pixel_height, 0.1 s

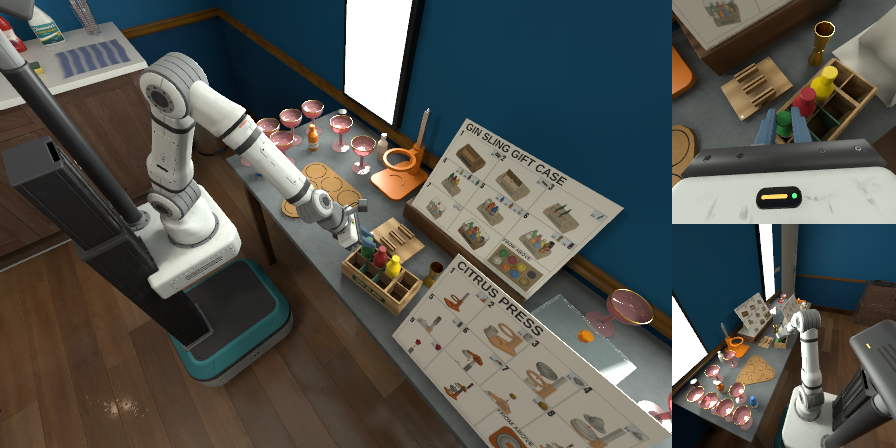R 98 743 519, 67 74 7, 10 0 -99, 20. Base. Camera 857, 0 79 62, 100 0 0

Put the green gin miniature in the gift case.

R369240114500500500515 B500500500
